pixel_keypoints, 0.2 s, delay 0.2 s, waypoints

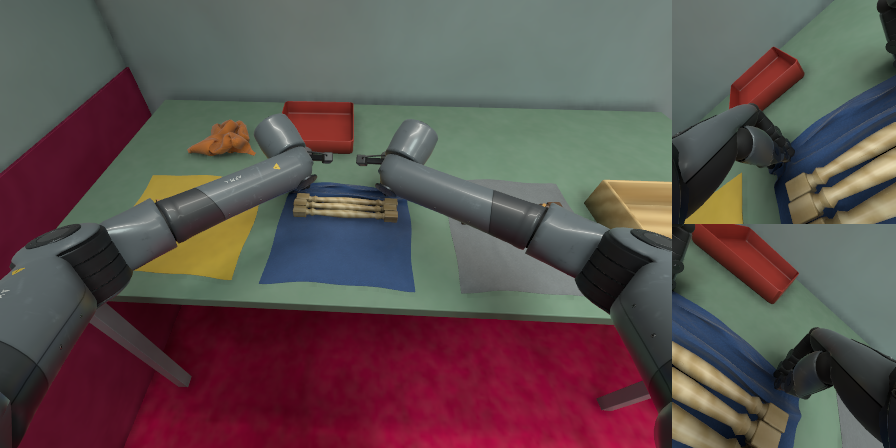R 125 -89 773, 0 68 74, 6 -74 67, 0, tips 16 39 124, 24 51 125, 6 50 125, -13 48 121. L -79 -101 782, 1 67 74, -6 74 -67, 0, tips 14 -46 123, 24 -48 124, 6 -52 125, -13 -48 121. Base. Head 0 49. Camera 537, 0 -66 -75

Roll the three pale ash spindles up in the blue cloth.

R557386506551451506550443506t507539478i498477488m500487493r500500500 L462381507466447504468436510t509462479i498521489m500513492r500500500 B500500501 E500500
